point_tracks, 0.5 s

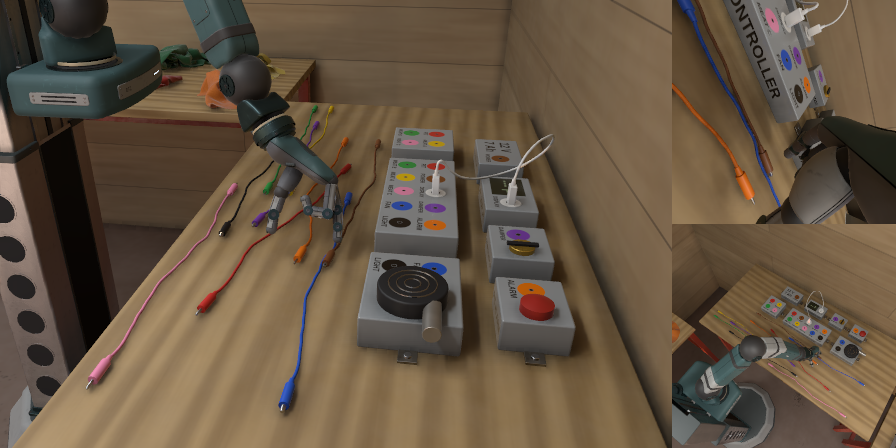R -46 8 917, -12 99 3, 99 13 -7, 58, tips 15 -3 125, 15 96 126, 6 43 74. Base. Camera 481, 0 -89 -46
0: (314.3, 148.6, 0.913)
1: (278.7, 225.1, 0.920)
2: (330.1, 231.8, 0.914)
3: (0.015, -0.003, 0.125)
4: (0.015, 0.096, 0.126)
5: (0.006, 0.043, 0.074)
base: (0.000, 0.000, 0.000)

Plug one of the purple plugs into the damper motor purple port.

0: (318.6, 148.1, 0.913)
1: (297.5, 226.3, 0.930)
2: (327.0, 229.5, 0.921)
3: (0.017, 0.020, 0.106)
4: (0.017, 0.074, 0.107)
